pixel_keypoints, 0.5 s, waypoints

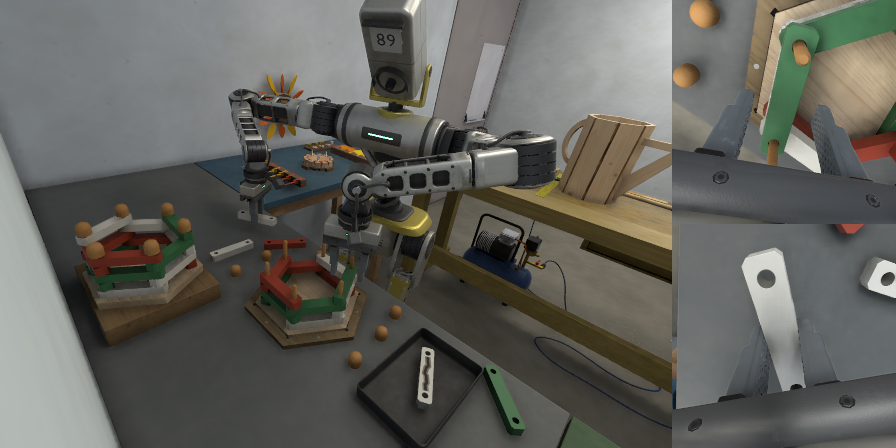R -245 -22 1036, -9 87 48, -28 44 -85, 24. L 25 104 723, -9 87 48, -96 -21 20, 50. Base. Camera 553, 9 -87 -48

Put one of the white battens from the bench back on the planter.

R435422393436480391434485409 L558520432530589435564600440 B500500500
